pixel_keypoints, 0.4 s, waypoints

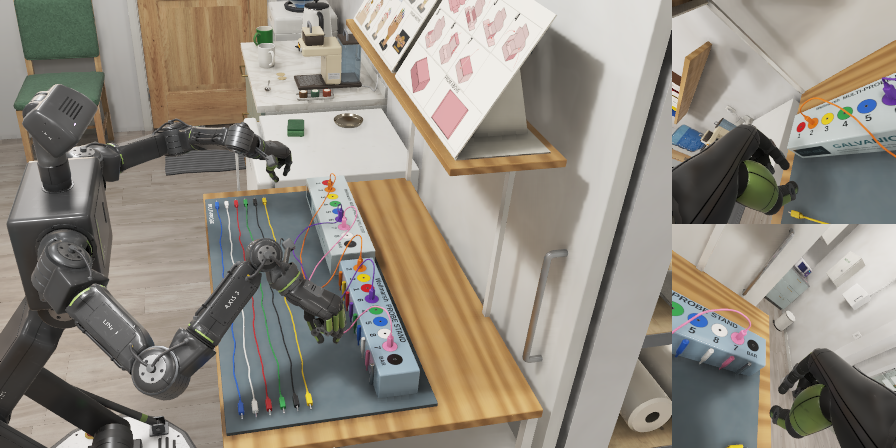R -16 232 1454, 11 92 38, 97 -1 -24, 8, tips 15 31 124, 15 63 125, 7 44 74, -10 40 66, -21 39 60. L -159 -140 2032, 4 67 74, -71 54 -45, 7, tips 15 -31 124, 16 -63 125, 7 -44 74, -10 -40 66, -21 -39 59. Base. Camera 1148, 2 -84 -54

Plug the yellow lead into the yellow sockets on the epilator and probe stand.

R467624536468709509478708513t500500500i500501500m500500500r500500500l500500500 L430392540426428547434423544t500500500i499500500m500500500r500501500l500500499 B500500500
